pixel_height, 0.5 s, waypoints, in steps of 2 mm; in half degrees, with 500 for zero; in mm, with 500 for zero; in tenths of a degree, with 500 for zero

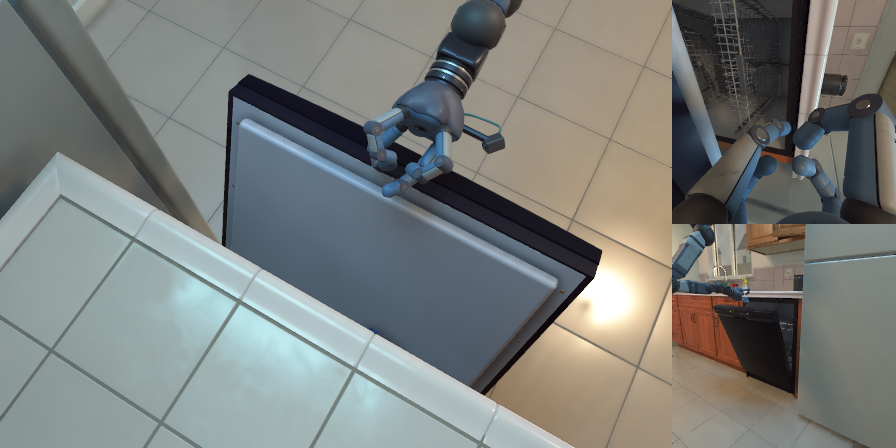R 65 691 312, -49 24 -84, -68 -71 19, 7, tips 0 0 146, 23 0 108, 0 23 108, -23 0 108. Base. Camera 1562, -1 94 35, 100 1 0

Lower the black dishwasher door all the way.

R360240423527502480501t500500500i500500500m500500501r500500500 B500501500
